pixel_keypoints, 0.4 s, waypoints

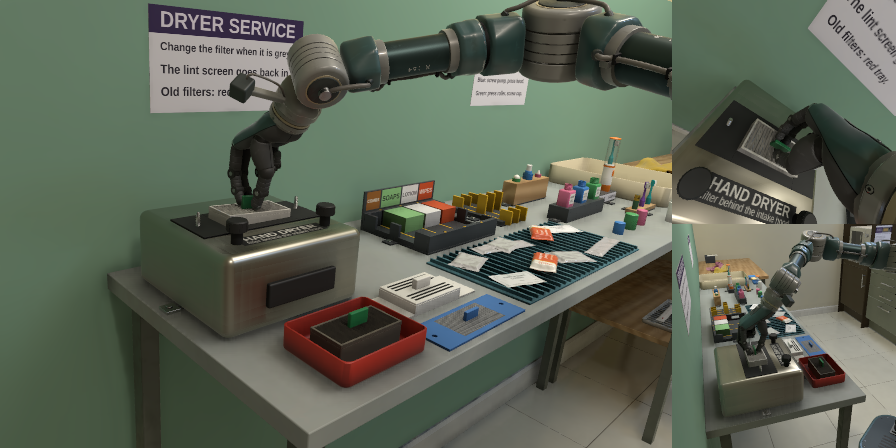R -126 -39 842, -11 95 30, -67 -29 68, 12, tips 16 33 123, 23 60 125, 7 60 125, -10 42 58, -22 40 53. Base. Camera 372, 8 -95 -30

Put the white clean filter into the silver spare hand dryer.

R419332498423459495407449501t500493501i500502500m500501500r500500505l501499504 B501500500
